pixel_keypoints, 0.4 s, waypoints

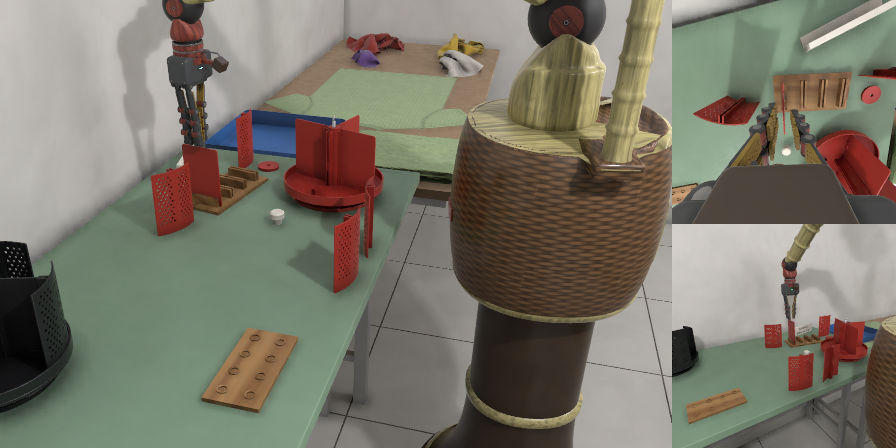R -304 -197 1506, 1 88 48, 43 -44 79, 20. Base. Camera 699, 1 -89 -46

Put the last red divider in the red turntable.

R357288501356371501367362501 B500500500
